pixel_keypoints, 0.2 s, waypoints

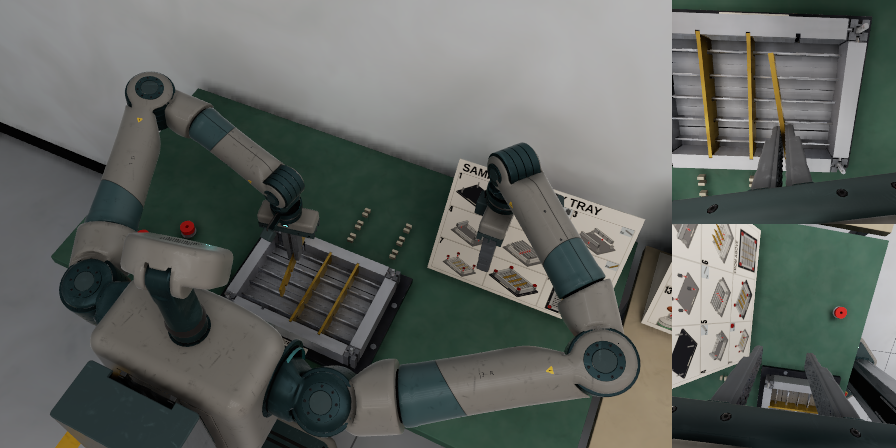R 306 55 1333, 3 58 82, -44 74 -51, 60. L -98 70 1594, 4 57 82, -96 -21 19, 5. Base. Camera 1455, -3 -58 -81

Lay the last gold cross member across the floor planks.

R661487500 L441516500443555499450560499 B500500500
